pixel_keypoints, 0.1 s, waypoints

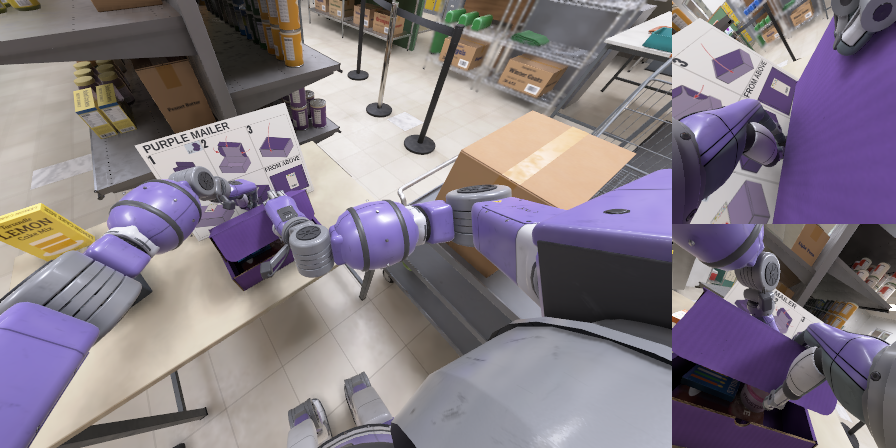R -147 -3 567, -26 21 94, -42 -90 9, 87, tips 18 5 127, 21 106 124, 5 107 124, -13 108 121. L -260 -45 704, 0 59 81, -40 74 -54, 0, tips 10 -47 121, 21 -46 124, 3 -53 126, -13 -51 121. Base. Camera 1410, 0 -59 -81

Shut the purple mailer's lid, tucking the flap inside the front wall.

R439474531447520522433473526t503508501i500498501m499496501r500497501 L405435502415483497421473505t507485494i499508496m502509495r500504500 B500499500
